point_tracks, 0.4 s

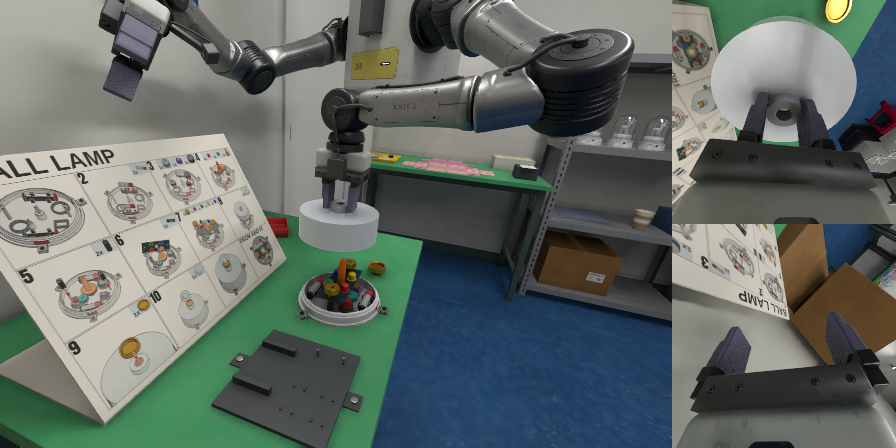R -305 -223 457, -7 94 -33, 66 -21 -72, 94. L 9 -43 629, -7 93 36, 94 18 -29, 39. Base. Camera 380, 7 -93 -36
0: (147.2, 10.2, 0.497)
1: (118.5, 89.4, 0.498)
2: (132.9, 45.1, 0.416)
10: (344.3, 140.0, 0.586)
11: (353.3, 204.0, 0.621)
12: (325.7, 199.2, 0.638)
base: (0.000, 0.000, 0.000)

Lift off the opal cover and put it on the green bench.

0: (147.3, 10.2, 0.498)
1: (118.6, 89.4, 0.499)
2: (133.0, 45.2, 0.417)
10: (333.1, 157.1, 0.682)
11: (333.6, 210.3, 0.722)
12: (325.3, 208.8, 0.728)
